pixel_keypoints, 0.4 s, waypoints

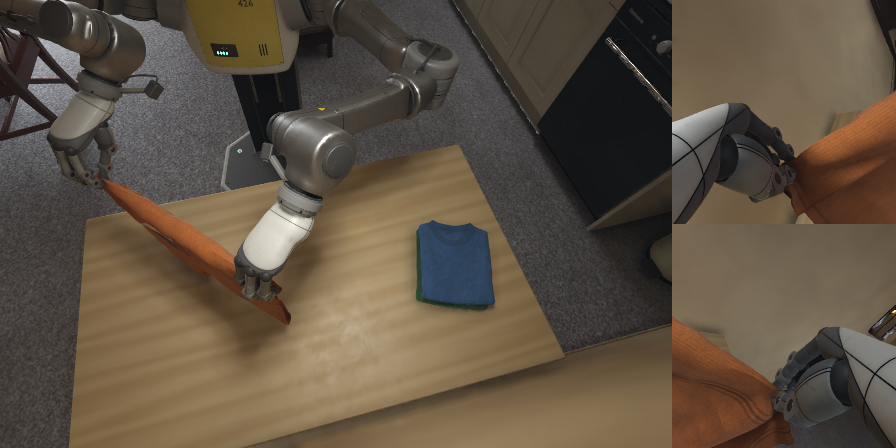R -435 -89 660, -15 65 74, -51 59 -62, 0, tips 19 49 132, 26 63 136, 7 61 135, -11 56 131. L -119 91 572, -15 64 75, 51 -60 62, 0, tips 19 -52 132, 27 -63 136, 5 -60 135, -11 -55 131. Base. Camera 871, 0 -45 -89

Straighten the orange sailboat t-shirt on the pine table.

R222473575250532560240541560t503527485i496479491m499489495r500500500 L388649589395690569386705569t503475485i494521491m500509495r500500500 B500500500
